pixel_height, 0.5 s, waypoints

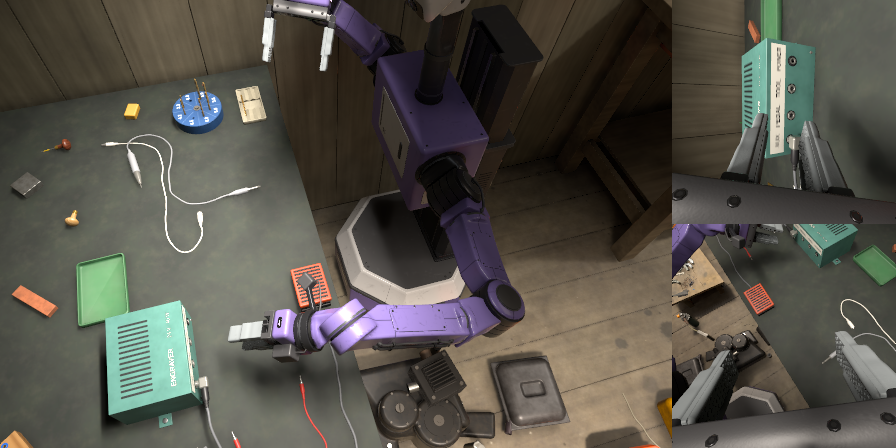R -68 610 734, -15 75 -65, -99 -7 15, 94. L -159 864 298, -89 45 6, 45 89 -4, 32. Base. Camera 981, 1 85 53, 100 -1 0

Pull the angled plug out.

L224385064501464510489 B500500500
